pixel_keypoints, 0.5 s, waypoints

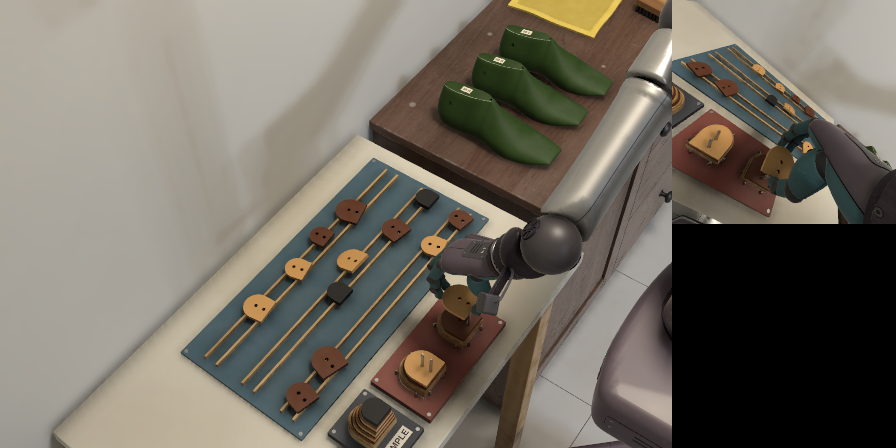R 185 111 1333, 5 61 79, -79 -46 40, 45, tips 15 17 124, 24 76 126, 6 77 125, -10 42 56, -22 41 51. Base. Camera 1211, -6 -62 -78

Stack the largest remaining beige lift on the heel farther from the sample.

R629547505638628507609605503t501518497i499491499m500492498r500500500l500500500
